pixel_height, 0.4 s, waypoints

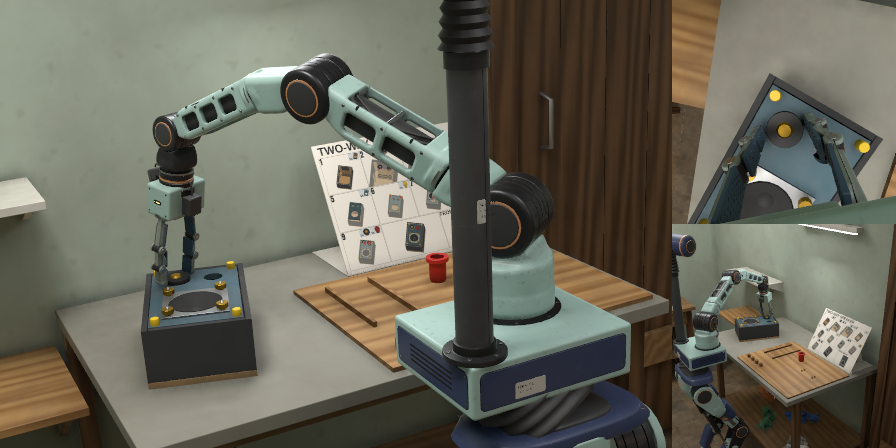R -356 660 1825, -15 98 11, 60 0 80, 60. Base. Camera 796, -2 31 95, 100 7 0

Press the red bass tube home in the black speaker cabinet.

R193246171500507499500 B500500500
